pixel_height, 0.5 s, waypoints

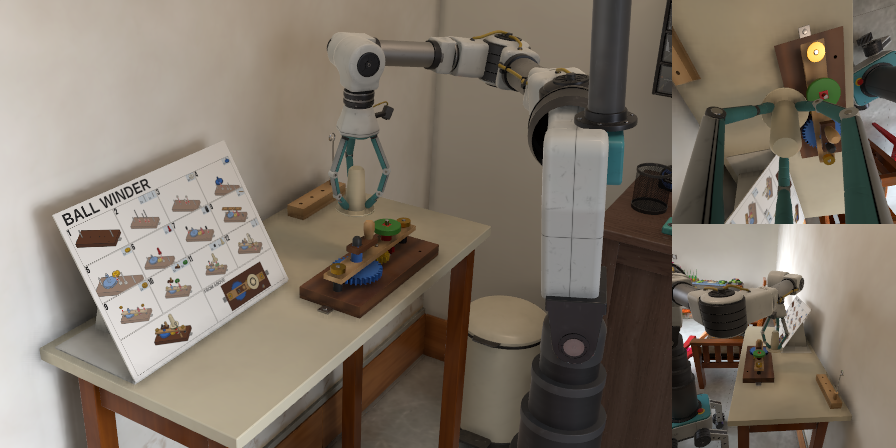R 45 741 1680, -1 100 1, 22 1 -98, 36, tips 0 -23 199, 22 13 199, -22 12 199. Base. Camera 869, 0 43 90, 100 -1 0

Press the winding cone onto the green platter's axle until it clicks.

R386207129500504498485t500507498i491495497m509495497 B500500500
